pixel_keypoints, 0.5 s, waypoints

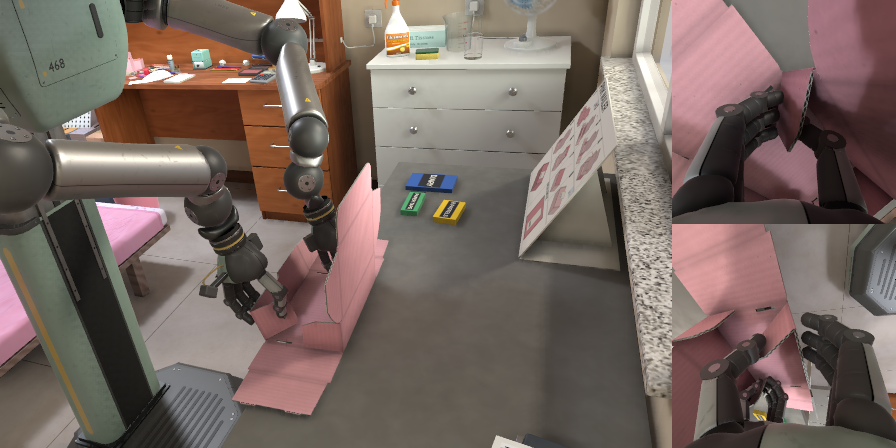R -126 156 1014, 35 81 47, -82 3 57, 41, tips 0 -30 146, 23 28 147, 0 28 147, -23 28 147. L 35 111 1127, 41 84 36, 42 18 -89, 0, tips 0 5 143, 23 -8 146, 0 -11 145, -23 -13 141. Base. Camera 1439, -10 -86 -49

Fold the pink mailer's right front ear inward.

R412530543439618532427601541t500501499i500500500m500501500r500499500 L491512505517588504513584504t500478486i500513495m500511496r500499503 B500500501
